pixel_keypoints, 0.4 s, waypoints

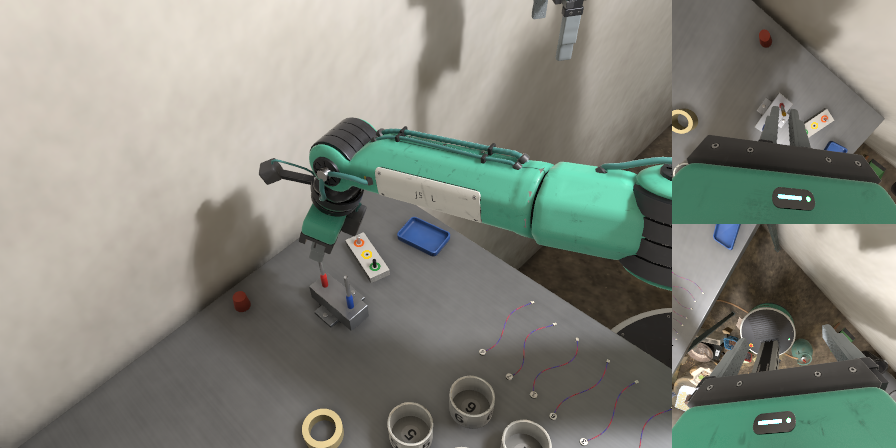R 326 -293 923, 11 67 73, -7 -73 68, 110. L -23 35 914, -17 58 80, 34 -72 60, 15. Camera 818, -11 -67 -73

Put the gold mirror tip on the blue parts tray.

R725115500 L485479485492528493472544505
